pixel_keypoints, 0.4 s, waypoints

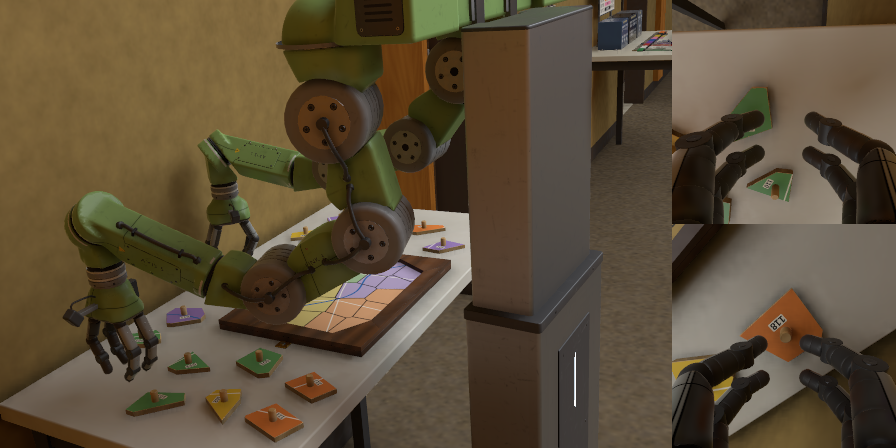R -231 78 1716, 9 94 33, -93 20 -32, 28, tips 18 -22 147, 18 22 147, -18 22 147, -18 -22 147. L -347 232 1242, 10 94 33, -83 -11 55, 35, tips 18 26 147, 18 -26 147, -18 -26 147, -18 26 147. Base. Camera 657, -10 -94 -32

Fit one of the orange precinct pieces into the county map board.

R392490504405561502393565506t500511500i500490500m500491500r500509500 L277609500i500500500m500500500r500500500 B500500500
